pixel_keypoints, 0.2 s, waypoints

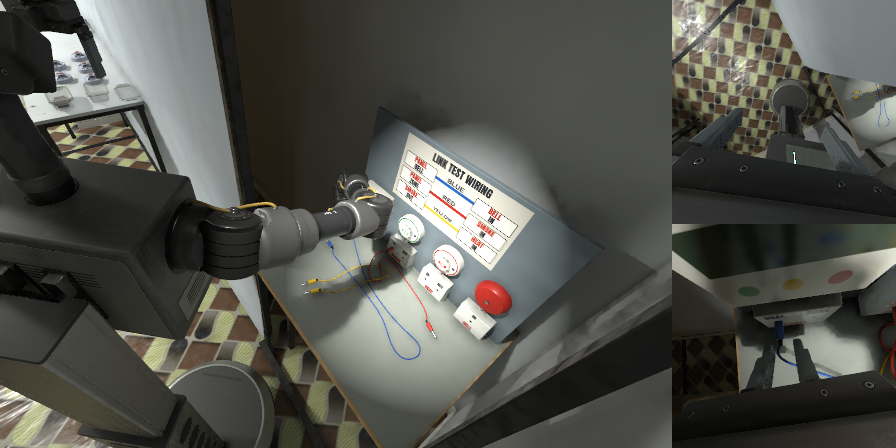R 82 -14 1267, 27 40 88, 68 57 -47, 27. L -552 -327 662, -9 69 72, 99 15 -3, 110. Base. Camera 1842, 9 -69 -72

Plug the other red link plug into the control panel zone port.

R516484468512501470523508475 L203162499266271499207258499 B500500500
